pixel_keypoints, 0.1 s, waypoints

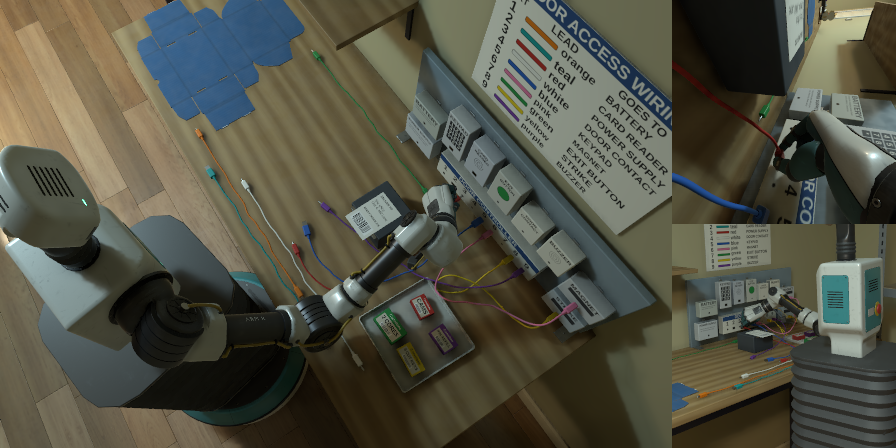R 287 -54 1241, 66 -15 73, -53 -79 32, 1, tips 15 36 125, 16 59 126, 7 45 63, -10 43 56, -22 42 51. Base. Camera 1216, -5 -36 -93

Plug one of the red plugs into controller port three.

R593472499619466500616460499t502511497i502490497m500500500r500500500l501500499 B500500500
